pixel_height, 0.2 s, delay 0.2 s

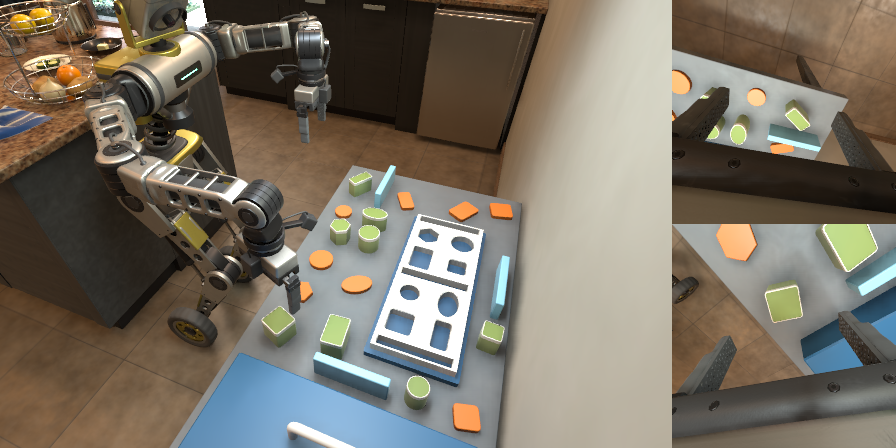R -121 614 487, 0 100 0, 72 0 -70, 110. L -61 535 957, 0 100 0, 32 0 95, 110. Base. Camera 767, 0 68 74, 100 0 0

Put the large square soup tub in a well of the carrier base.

R275303106500501500458 L313126232
